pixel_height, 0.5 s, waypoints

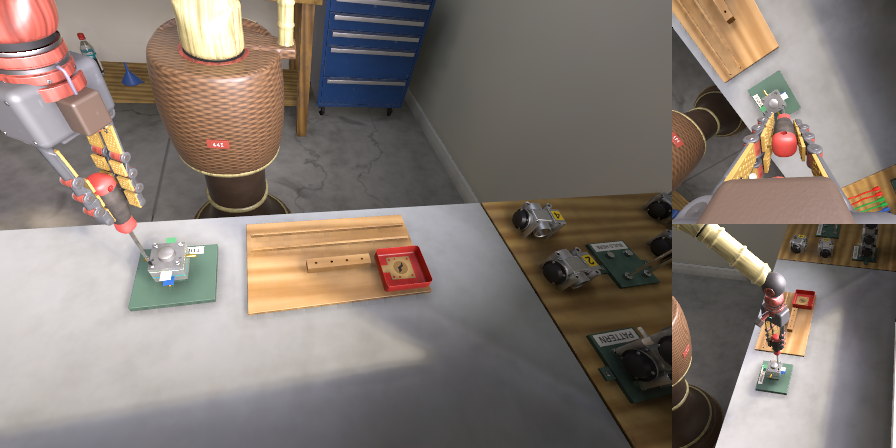R -259 347 289, 0 100 -2, -30 -2 -95, 30. Camera 601, 10 77 63, 99 -13 0

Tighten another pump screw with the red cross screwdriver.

R111199254500374500491
